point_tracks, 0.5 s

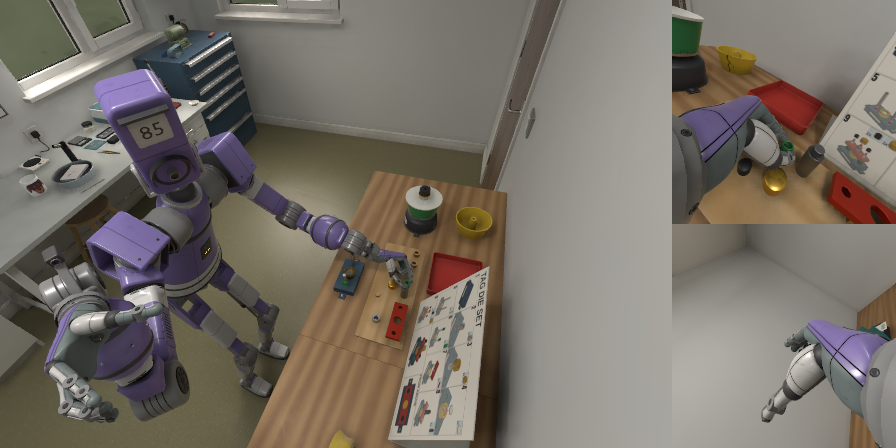R -250 153 406, 96 -6 -26, -16 67 -73, 96, tips 15 -12 123, 21 106 124, 4 106 125, -13 107 122. L 238 195 1154, 42 91 -3, -87 40 -29, 8, tips 15 -30 125, 16 -63 126, 6 -44 74, -10 -40 66. Base. Camera 1009, -7 -69 -72
0: (51.8, 347.0, 0.437)
1: (152.9, 309.6, 0.448)
2: (93.5, 401.7, 0.364)
3: (0.015, -0.012, 0.123)
4: (0.021, 0.106, 0.124)
5: (0.004, 0.106, 0.125)
6: (-0.013, 0.107, 0.122)
10: (389.9, 248.1, 1.158)
11: (401.6, 281.9, 1.150)
12: (408.2, 278.3, 1.159)
13: (0.015, -0.030, 0.125)
14: (0.016, -0.063, 0.126)
15: (0.006, -0.044, 0.074)
16: (-0.010, -0.040, 0.066)
base: (0.000, 0.000, 0.000)

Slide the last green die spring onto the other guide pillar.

10: (388.4, 244.5, 1.149)
11: (401.2, 278.0, 1.142)
12: (406.0, 275.4, 1.148)
13: (0.016, -0.039, 0.122)
14: (0.016, -0.054, 0.123)
15: (0.006, -0.044, 0.070)
16: (-0.010, -0.040, 0.062)
